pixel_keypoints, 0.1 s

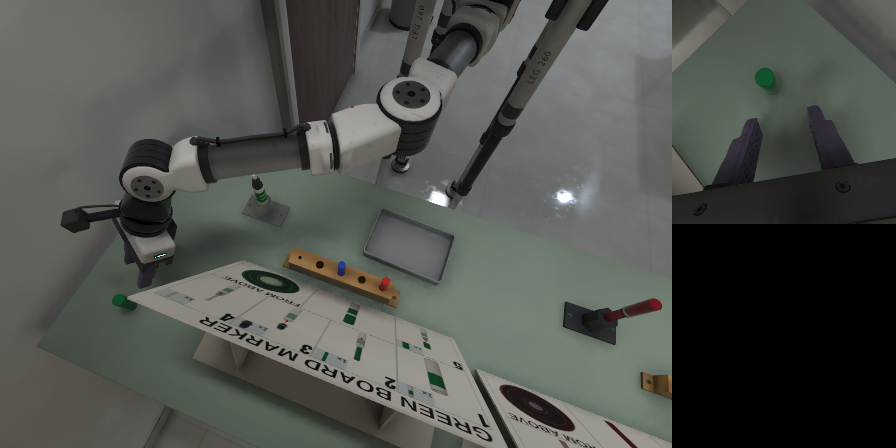R -342 78 591, -43 67 61, -62 -71 34, 44. Camera 644, 2 -45 -89

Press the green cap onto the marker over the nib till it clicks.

R309514515305607497288565496
